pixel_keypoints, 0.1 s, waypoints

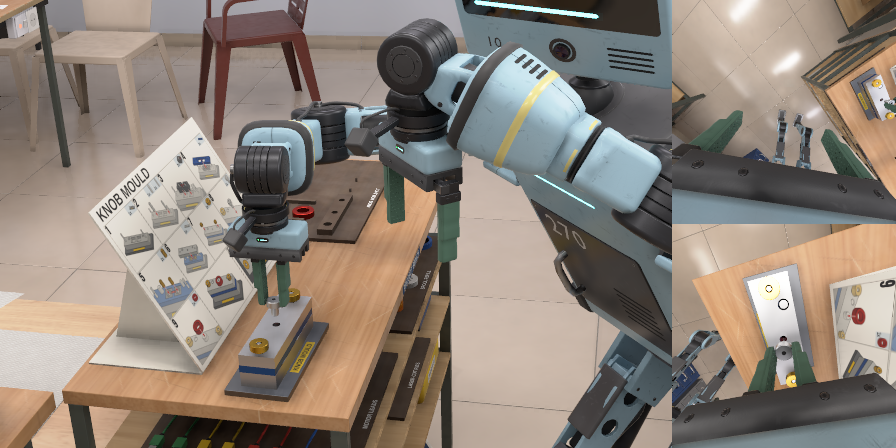R -95 110 1702, 6 91 42, -96 -6 27, 22. L 98 8 1296, 5 91 42, -43 -36 83, 110. Base. Camera 920, -5 -91 -42

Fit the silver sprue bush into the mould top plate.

R431506501443613503431611499 L580362500557479500612539500 B500500500
